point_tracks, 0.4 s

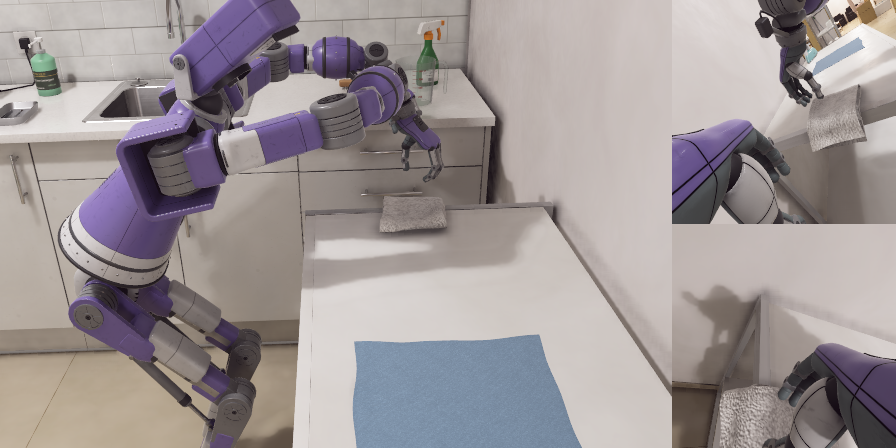R 196 -129 1618, -12 84 53, 88 34 -34, 45, tips 15 17 124, 21 77 126, 4 77 125, -12 77 121. L 176 -258 1842, 16 96 23, -46 -13 88, 45, tips 15 -17 125, 21 -77 126, 4 -77 125, -12 -77 121. Camera 712, -3 -89 -45
0: (426.8, 122.5, 1.555)
1: (404.9, 164.6, 1.629)
2: (429.8, 173.1, 1.607)
3: (0.015, 0.017, 0.124)
4: (0.021, 0.077, 0.126)
5: (0.004, 0.077, 0.125)
6: (-0.012, 0.077, 0.121)
10: (394.0, 83.1, 1.814)
11: (393.5, 127.6, 1.870)
12: (406.7, 127.9, 1.813)
13: (0.015, -0.017, 0.125)
14: (0.021, -0.077, 0.126)
15: (0.004, -0.077, 0.125)
16: (-0.012, -0.077, 0.121)

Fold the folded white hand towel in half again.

0: (422.5, 124.7, 1.543)
1: (404.3, 173.6, 1.594)
2: (431.3, 173.6, 1.599)
4: (0.021, 0.076, 0.126)
10: (394.0, 83.1, 1.814)
11: (393.6, 127.5, 1.870)
12: (406.8, 127.8, 1.812)
13: (0.015, -0.016, 0.124)
14: (0.021, -0.076, 0.126)
